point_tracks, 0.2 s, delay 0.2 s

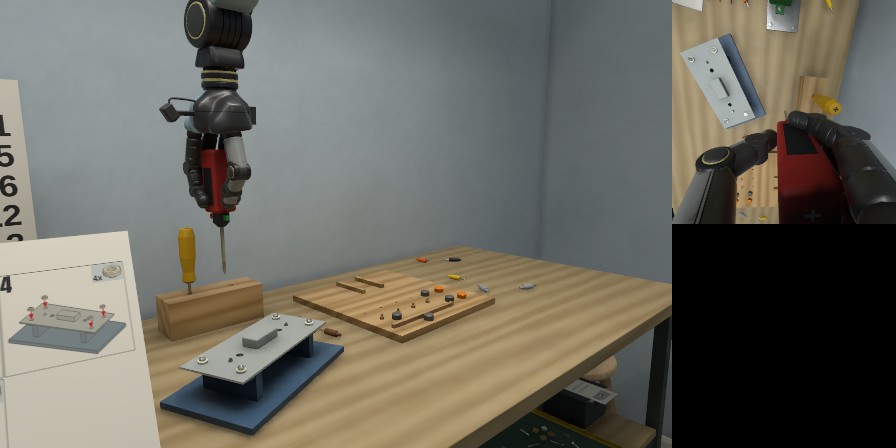R -195 -49 836, -2 98 21, -66 -17 73, 36, tips 0 -19 174, 30 13 175, 0 40 179, -30 12 175. Camera 349, -2 -99 -17
0: (220.0, 123.5, 0.812)
1: (230.0, 196.6, 0.816)
2: (214.2, 192.6, 0.857)
3: (0.000, -0.019, 0.174)
4: (0.030, 0.013, 0.175)
5: (0.000, 0.040, 0.179)
6: (-0.030, 0.012, 0.175)

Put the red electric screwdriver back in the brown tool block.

0: (227.8, 133.1, 0.897)
1: (233.9, 198.8, 0.907)
2: (224.7, 195.7, 0.939)
3: (0.000, -0.002, 0.167)
4: (0.030, 0.011, 0.174)
5: (0.000, 0.018, 0.175)
6: (-0.030, 0.008, 0.174)
